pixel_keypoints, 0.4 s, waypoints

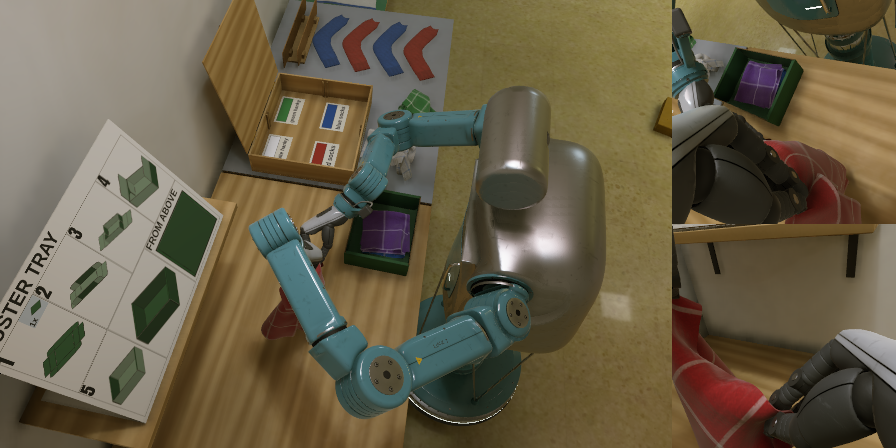R -48 90 1149, -7 97 23, -99 -9 6, 0, tips 14 43 124, 22 50 126, 2 47 126. L -78 124 1014, -26 73 63, -57 41 -71, 0, tips 16 -42 123, 22 -48 125, 6 -43 123. Base. Camera 1256, 0 -52 -85

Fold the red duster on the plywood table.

R479475488480550498471548499t505527487i497480490m503490494 L462529500453598501460586505t503474487i497519491m499505497
